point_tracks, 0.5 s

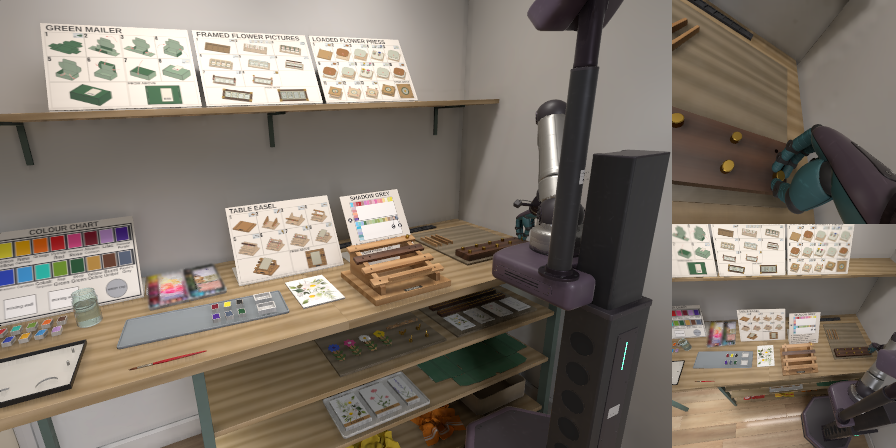R 800 54 1592, 5 96 27, -7 -27 96, 6, tips 16 33 123, 24 53 125, 7 54 125, -10 40 60, -21 39 55. Base. Camera 580, -4 -96 -27
0: (524.3, 208.4, 1.559)
1: (523.4, 236.5, 1.579)
2: (520.0, 234.7, 1.604)
3: (0.016, 0.033, 0.123)
4: (0.024, 0.053, 0.125)
5: (0.007, 0.054, 0.125)
6: (-0.010, 0.040, 0.060)
7: (-0.021, 0.039, 0.055)
base: (0.000, 0.000, 0.000)

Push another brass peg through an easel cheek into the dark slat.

0: (525.2, 199.8, 1.548)
1: (523.8, 228.0, 1.571)
2: (521.2, 226.7, 1.591)
3: (0.016, 0.040, 0.121)
4: (0.023, 0.049, 0.123)
5: (0.006, 0.048, 0.122)
6: (-0.010, 0.041, 0.058)
7: (-0.021, 0.040, 0.052)
